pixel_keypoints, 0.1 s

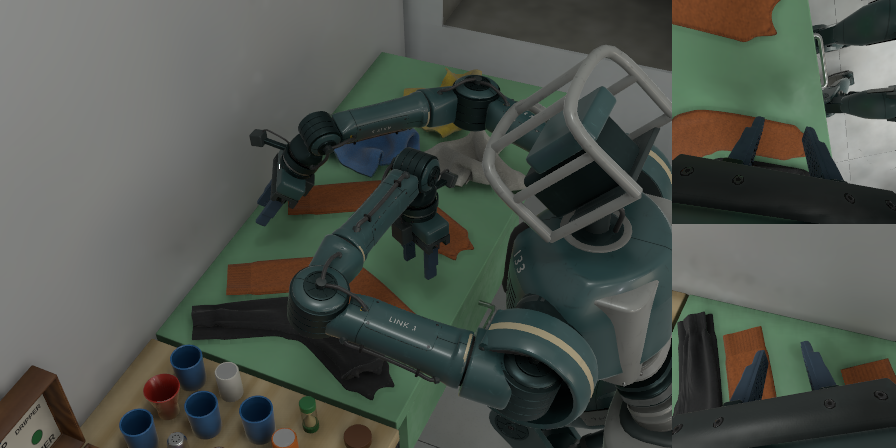R -133 -27 1940, -50 63 60, 0 -69 73, 42. L 145 66 1811, 8 73 68, 57 52 -64, 48. Base. Camera 2174, -8 -72 -68

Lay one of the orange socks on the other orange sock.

R470394515439473515441440514 L591456516604548516580517516
